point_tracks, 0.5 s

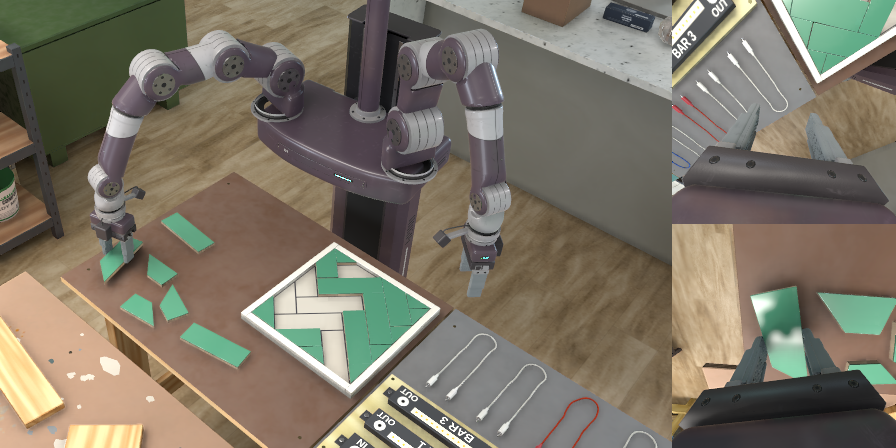R -533 69 1907, -6 75 66, 91 32 -27, 51. L 287 116 1659, -6 75 66, -8 -66 75, 66. Base. Camera 1382, 6 -75 -66
0: (110.7, 214.1, 1.828)
1: (105.0, 246.3, 1.917)
2: (129.2, 255.8, 1.898)
10: (479.7, 235.9, 1.580)
11: (465.5, 263.5, 1.691)
12: (473.9, 292.3, 1.627)
base: (0.000, 0.000, 0.000)

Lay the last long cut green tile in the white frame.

0: (146.6, 218.4, 1.773)
1: (139.4, 252.6, 1.859)
2: (163.8, 260.1, 1.846)
10: (479.9, 236.2, 1.580)
11: (465.6, 263.7, 1.692)
12: (474.1, 292.5, 1.628)
